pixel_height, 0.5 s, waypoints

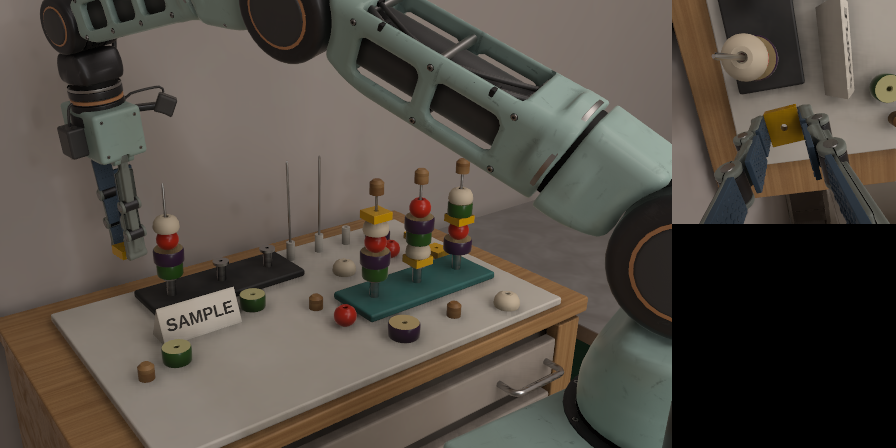R -273 384 901, 7 99 8, 67 1 -75, 29. Base. Camera 517, 0 37 93, 100 0 0

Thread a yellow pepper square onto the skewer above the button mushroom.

R130181205500460499496 B500500500
